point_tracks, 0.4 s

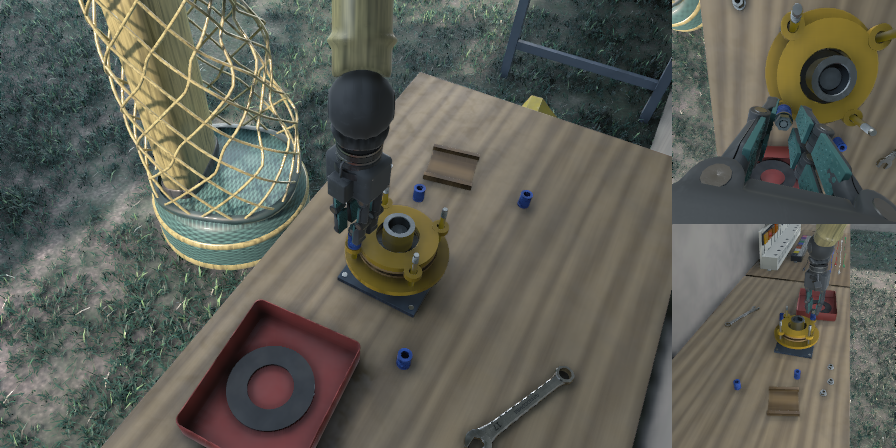R 32 -3 863, 0 63 77, 75 51 -42, 24. Camera 815, 0 -64 -77
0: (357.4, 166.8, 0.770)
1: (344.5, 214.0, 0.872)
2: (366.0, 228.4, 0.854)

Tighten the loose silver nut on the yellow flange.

0: (357.2, 166.9, 0.769)
1: (349.3, 218.6, 0.866)
2: (360.2, 223.8, 0.859)
